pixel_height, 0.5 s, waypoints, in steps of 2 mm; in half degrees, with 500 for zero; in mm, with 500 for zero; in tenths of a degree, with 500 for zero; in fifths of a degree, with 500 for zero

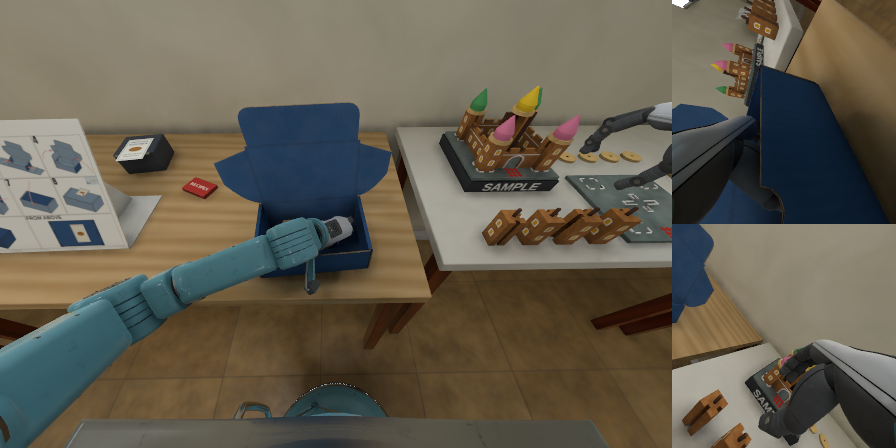R 456 238 317, -8 96 25, -29 -26 92, 60, tips 15 9 124, 21 84 125, 4 84 125. L -17 479 339, -22 86 46, -86 5 -51, 68, tips 16 -5 125, 21 -88 126, 4 -88 126. Base. Head 0 52. Camera 1301, 0 78 62, 100 0 0

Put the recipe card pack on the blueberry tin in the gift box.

R607163531500500500499t500501500i500500500m500500500 L328229424500500500501t500500500i500501500m500500500 B500500500
